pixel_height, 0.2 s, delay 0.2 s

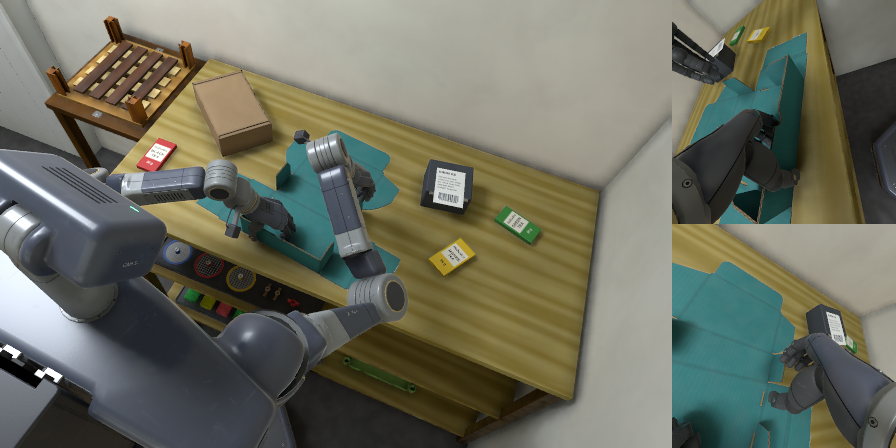R 82 940 663, -9 98 -17, 71 18 68, 48, tips 15 15 125, 21 79 126, 4 78 125, -12 79 122, -27 81 109. L -99 1032 597, -12 99 -1, -99 -12 -8, 54, tips 14 -12 124, 21 -82 125, 4 -81 125, -12 -81 122, -27 -83 109. Base. Camera 1053, 6 85 53, 100 -7 0

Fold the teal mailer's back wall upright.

R350195105483549501500t500500500i500499500m500500500r500500500l500500500 L267238015499501503498t499499500i501502500m501501500r500500500l500500500 B500500500
